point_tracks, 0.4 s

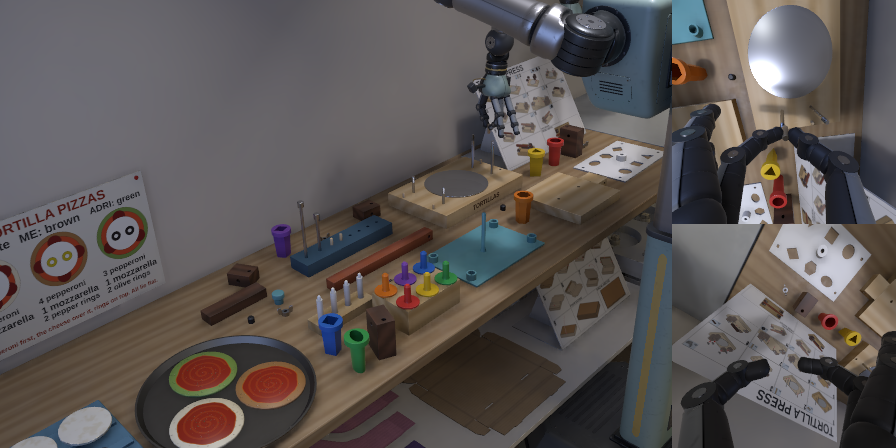R 713 -539 2233, 8 88 47, -15 47 -87, 28, tips 0 -24 129, 23 102 129, 0 22 131, -23 103 129. L 438 -286 2054, -3 90 43, -49 -39 78, 3, tips 0 13 144, 23 -78 145, 0 -8 146, -23 -89 140. Base. Camera 949, -8 -88 -47
0: (567.6, 9.9, 2.177)
1: (563.8, 47.2, 2.254)
2: (565.9, 51.3, 2.212)
3: (0.000, -0.024, 0.129)
4: (0.023, 0.102, 0.129)
5: (0.000, 0.022, 0.131)
6: (-0.023, 0.103, 0.129)
10: (493.4, 81.4, 2.002)
11: (485.7, 121.7, 2.064)
12: (491.0, 124.0, 2.045)
13: (0.000, 0.013, 0.144)
14: (0.023, -0.078, 0.145)
15: (0.000, -0.008, 0.146)
16: (-0.023, -0.089, 0.140)
base: (0.000, 0.000, 0.000)

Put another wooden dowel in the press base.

0: (567.5, 9.9, 2.177)
1: (563.8, 47.2, 2.254)
2: (565.8, 51.4, 2.212)
3: (0.000, -0.025, 0.129)
4: (0.023, 0.103, 0.129)
6: (-0.023, 0.102, 0.129)
10: (506.1, 101.8, 2.061)
11: (498.6, 140.3, 2.123)
12: (502.9, 142.5, 2.107)
13: (0.000, 0.008, 0.142)
14: (0.023, -0.077, 0.145)
15: (0.000, 0.001, 0.142)
16: (-0.023, -0.088, 0.141)
